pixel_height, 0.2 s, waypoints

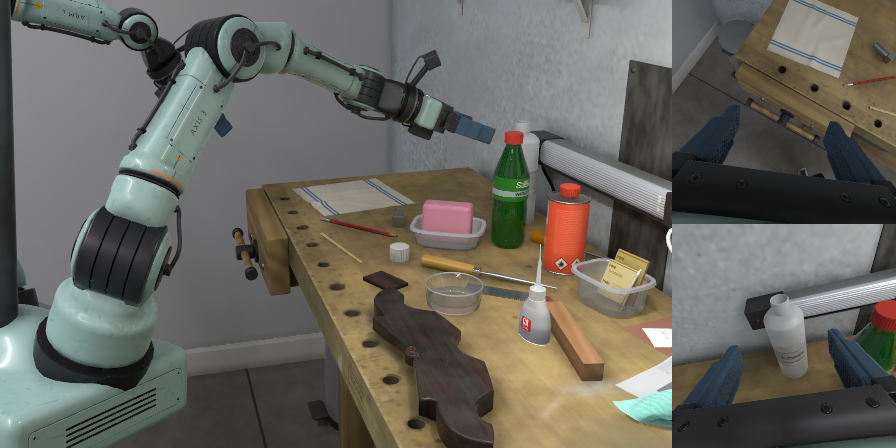R 245 301 1334, 91 37 20, 22 0 -98, 94. L -243 300 1416, 48 82 32, 55 0 -83, 94. Camera 485, -1 34 94, 100 2 0

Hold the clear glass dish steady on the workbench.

R469122195500500500500 L211122184
